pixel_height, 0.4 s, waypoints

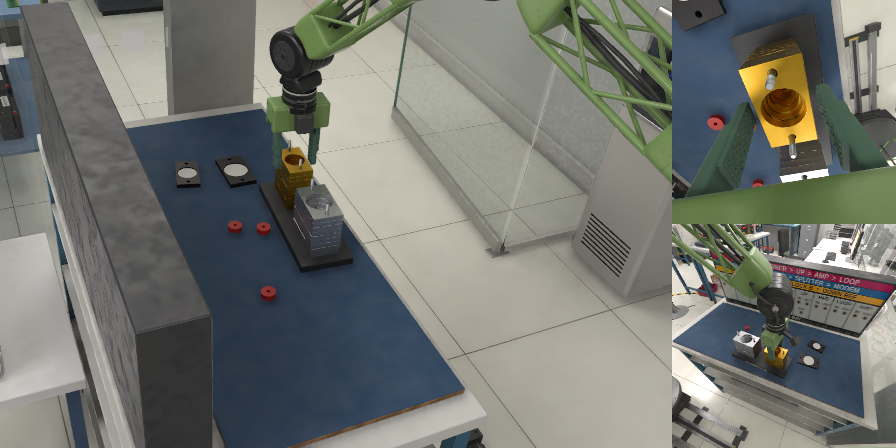R -1 859 1284, 0 100 0, 93 0 36, 60. Base. Camera 973, 6 62 79, 100 -9 0

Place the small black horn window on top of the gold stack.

R295140165500500500500 B500500500
